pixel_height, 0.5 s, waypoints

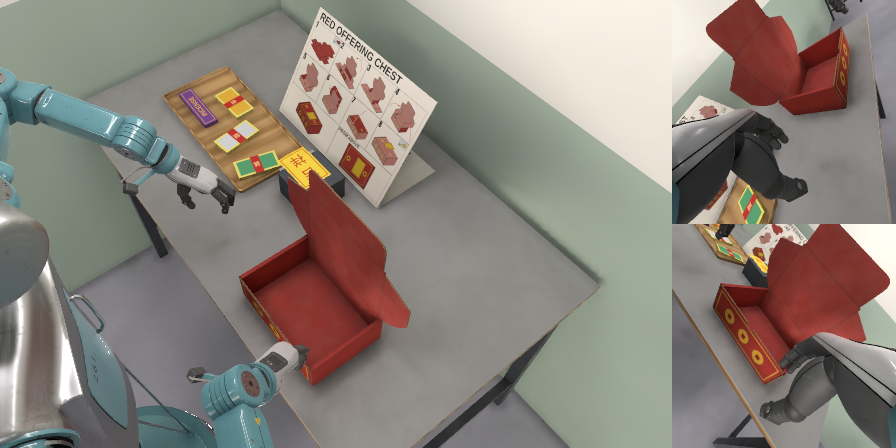R -106 1041 375, 0 100 0, 58 0 81, 60, tips 15 9 124, 21 84 126, 4 84 125. L -284 1044 764, 4 100 3, -99 3 11, 60, tips 15 -9 124, 21 -84 125, 4 -85 125. Base. Camera 1173, -1 83 56, 100 1 0

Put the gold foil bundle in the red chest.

R280377132500500500501t500500500i500500500m500500500 L207205128500500500500t500500500i500500500m500500500 B486641401
